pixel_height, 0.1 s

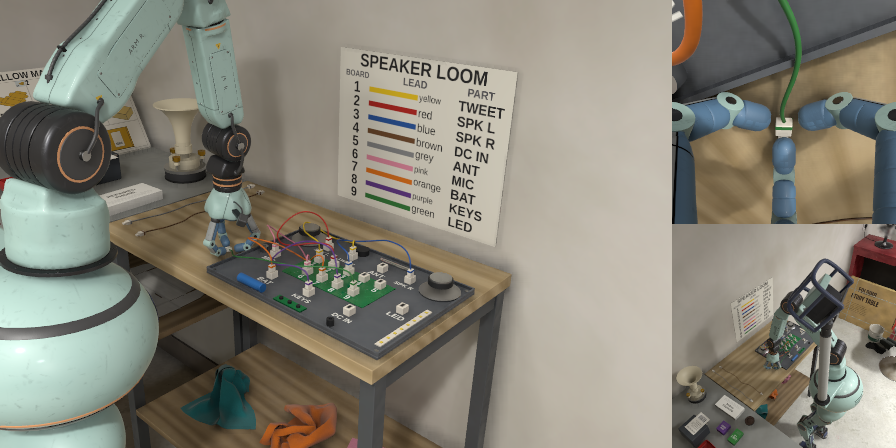R -219 600 1255, -4 100 7, -100 -4 5, 23, tips 0 -19 132, 17 10 132, -17 10 133. Base. Camera 603, 1 39 92, 100 -2 0

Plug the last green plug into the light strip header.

R228250003500500500501t500500500i501500501m500500500 B500500500
